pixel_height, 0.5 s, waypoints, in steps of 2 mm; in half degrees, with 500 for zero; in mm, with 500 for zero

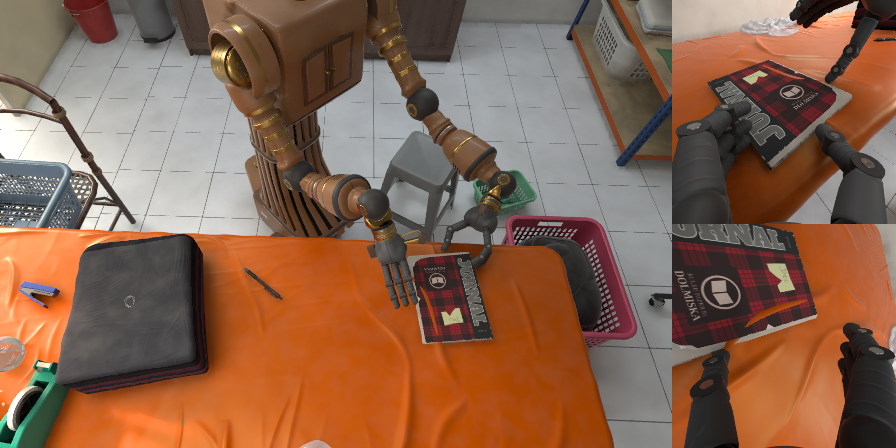R 179 1019 460, 38 72 -58, -18 -56 -81, 126, tips 0 -75 146, 23 74 147, 0 74 147, -23 74 147. L 348 1053 570, -54 34 -77, -78 14 61, 74, tips 0 46 145, 23 -45 147, 0 -45 147, -23 -48 147. Camera 1878, 0 84 54, 100 0 0

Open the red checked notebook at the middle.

R406282435500501499500t500498499i500500500m500500500r500500500 L460252413500500500501t500500500i500500500m500500500r500508500
